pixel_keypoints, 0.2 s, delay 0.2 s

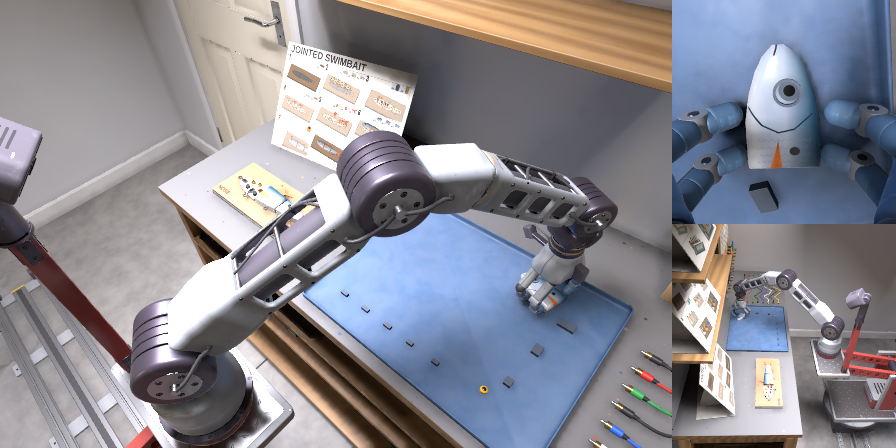R 430 145 916, 10 69 72, 87 -41 28, 56, tips 18 -36 136, 18 36 136, -18 36 136, -18 -37 136. Base. Camera 806, -9 -69 -72

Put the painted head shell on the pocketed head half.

R722550502695616503718595500t500505495i500493495m500499499r500501499 B500500500
